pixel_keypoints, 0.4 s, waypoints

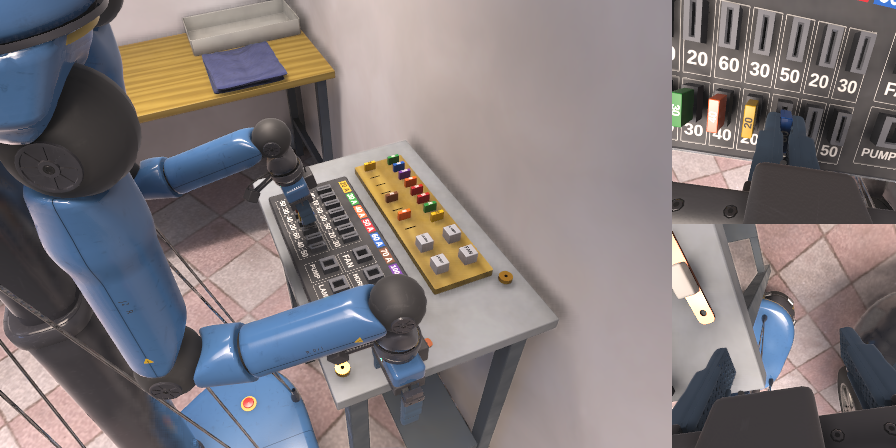R 96 265 788, 7 72 69, 34 63 -70, 94. L -64 -18 1083, 26 65 71, 34 63 -70, 8. Base. Camera 806, -7 -72 -69

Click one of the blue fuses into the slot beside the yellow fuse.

R559681500 L454437510473498512471489507 B500500500
